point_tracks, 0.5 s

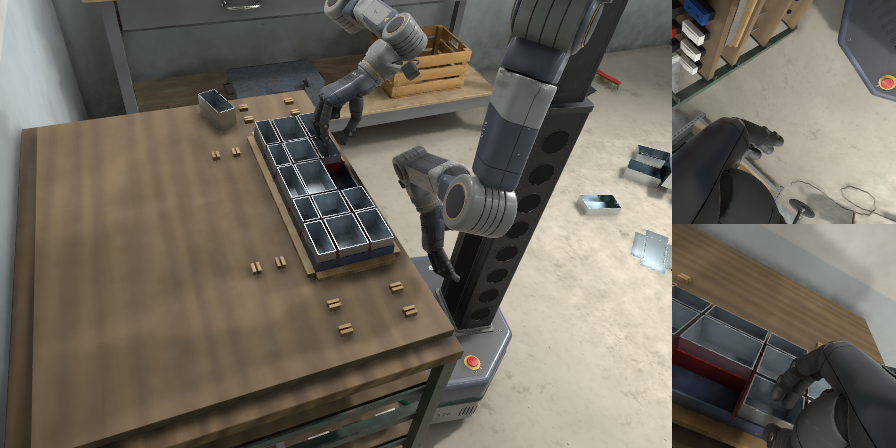R -3 -172 1058, -17 86 49, -93 3 -38, 20, tips 15 27 124, 23 63 126, 7 63 125, -10 41 61, -22 41 54. L 287 63 1190, 87 43 25, 45 -89 -2, 96, tips 15 12 123, 21 -106 124, 4 -106 125, -13 -107 122, -28 -104 102. Base. Camera 1576, 6 -71 -70
0: (344.3, 78.6, 1.000)
1: (342.7, 137.9, 1.066)
2: (324.1, 137.2, 1.050)
3: (0.015, 0.027, 0.124)
4: (0.023, 0.063, 0.126)
5: (0.007, 0.063, 0.125)
6: (-0.010, 0.041, 0.061)
7: (-0.022, 0.041, 0.054)
10: (418.1, 227.8, 1.160)
11: (473.5, 227.9, 1.189)
12: (450.1, 273.4, 1.192)
13: (0.015, 0.012, 0.123)
14: (0.021, -0.106, 0.124)
15: (0.004, -0.106, 0.125)
16: (-0.013, -0.107, 0.122)
17: (-0.028, -0.104, 0.102)
base: (0.000, 0.000, 0.000)

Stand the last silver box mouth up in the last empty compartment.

0: (299.5, 54.6, 1.016)
1: (300.2, 112.8, 1.089)
2: (283.1, 113.1, 1.071)
3: (0.014, 0.030, 0.124)
4: (0.023, 0.064, 0.126)
5: (0.006, 0.063, 0.125)
6: (-0.010, 0.041, 0.064)
7: (-0.021, 0.039, 0.060)
10: (418.0, 227.7, 1.161)
11: (473.4, 227.8, 1.189)
12: (450.0, 273.3, 1.192)
